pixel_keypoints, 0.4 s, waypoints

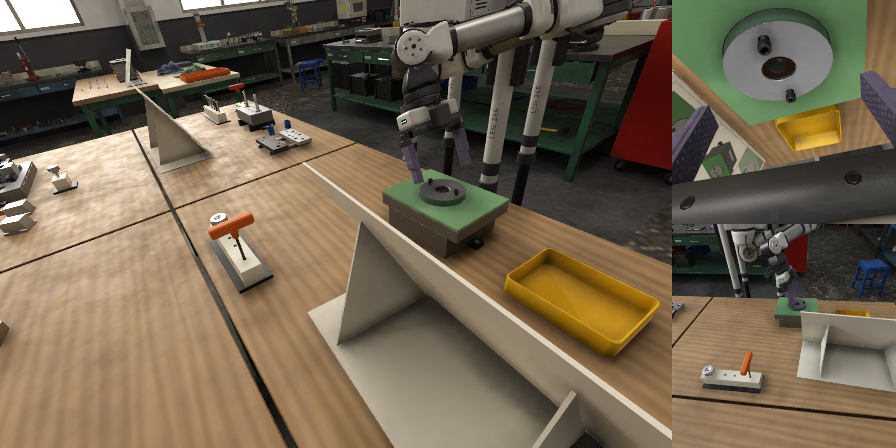R 209 -111 640, 31 94 15, 88 -35 33, 110. Base. Camera 429, -11 -82 -56

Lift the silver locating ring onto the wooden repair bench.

R589358527579460528628430526 B500500500
